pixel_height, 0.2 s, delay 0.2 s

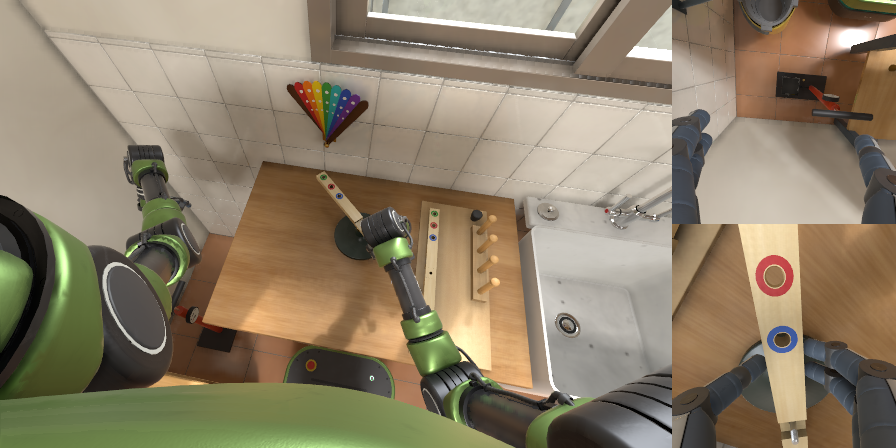R 136 818 356, -11 99 6, -82 -6 -56, 32, tips 0 -24 144, 12 25 146, -12 25 147. L -504 845 447, 0 100 0, -19 0 -98, 126, tips 0 75 145, 12 -74 147, -12 -74 147. Camera 908, 0 88 47, 100 0 0

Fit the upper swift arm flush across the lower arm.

R384242116503512501521t500488501i500510501m500509500 L174222063
